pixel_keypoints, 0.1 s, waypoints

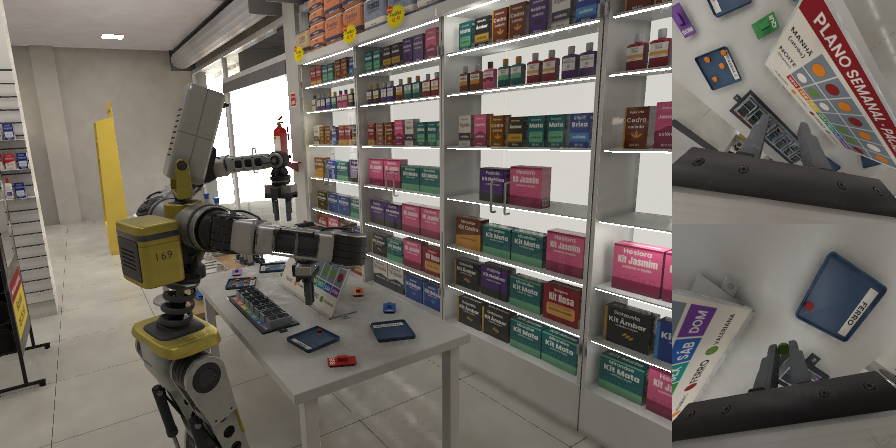R -79 230 1393, 6 98 20, -18 20 -96, 15. L -192 -24 1661, 5 98 21, 91 4 -42, 40. Base. Camera 589, -5 -98 -20

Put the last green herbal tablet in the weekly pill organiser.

R446551530448604527450608534 L444440500453489500439488500 B500500500
